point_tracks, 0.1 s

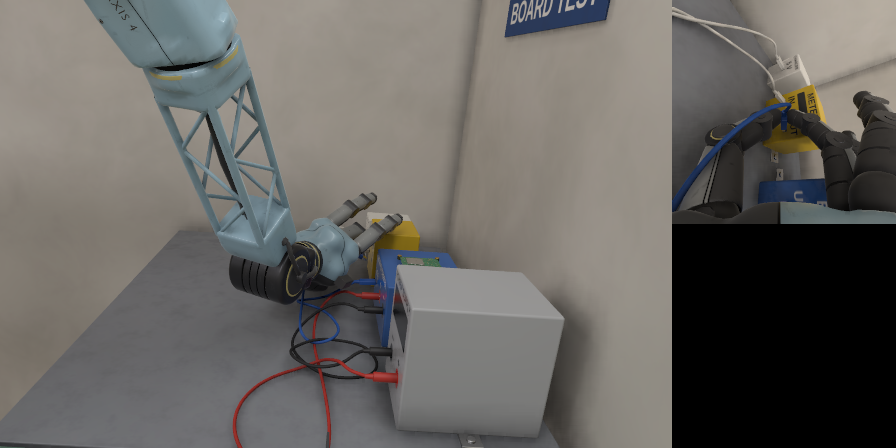R 27 49 929, 41 -3 91, 56 -78 -28, 2, tips 0 -14 175, 30 95 176, 0 12 177, -30 95 176. Camera 378, 7 -95 -29
0: (321.2, 256.1, 0.820)
1: (346.4, 254.6, 0.932)
2: (353.4, 245.2, 0.926)
3: (0.000, -0.014, 0.175)
4: (0.030, 0.095, 0.176)
5: (0.000, 0.012, 0.177)
6: (-0.030, 0.095, 0.176)

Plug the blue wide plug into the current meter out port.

0: (323.5, 256.1, 0.822)
1: (349.0, 254.2, 0.934)
2: (355.3, 245.8, 0.929)
3: (0.000, -0.001, 0.169)
5: (0.000, -0.009, 0.167)
